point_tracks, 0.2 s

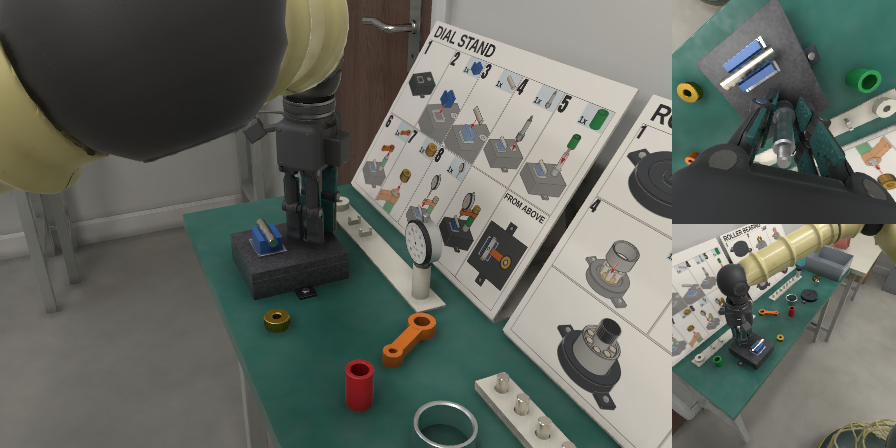R -32 -3 838, 0 88 48, 44 -43 79, 25. Camera 460, -1 -88 -48
0: (308.9, 135.9, 0.780)
1: (302.9, 228.3, 0.820)
2: (318.7, 213.8, 0.855)

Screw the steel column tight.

0: (308.4, 136.3, 0.779)
1: (299.8, 225.7, 0.827)
2: (322.2, 217.5, 0.846)
